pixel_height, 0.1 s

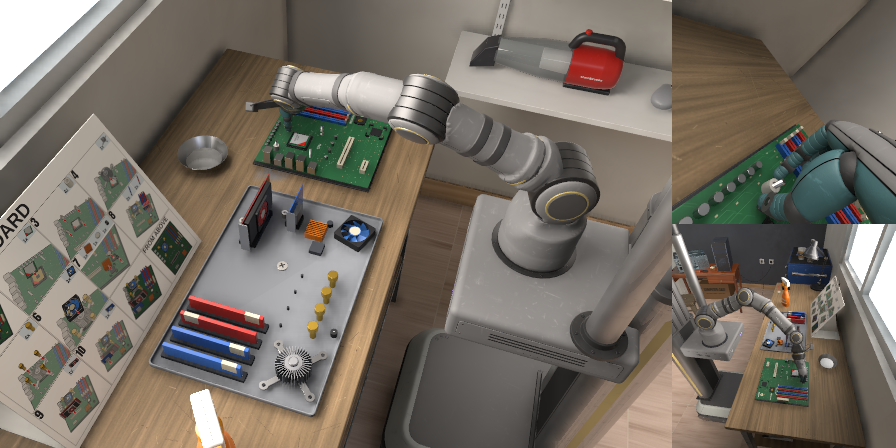R -72 897 1062, -2 100 6, 4 -6 100, 10, tips 13 23 105, 13 54 106, 6 37 56. Base. Camera 926, 2 76 65, 100 -3 0

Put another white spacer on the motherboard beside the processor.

R288119033500500500502t500499500i500500500m500500500 B500500500
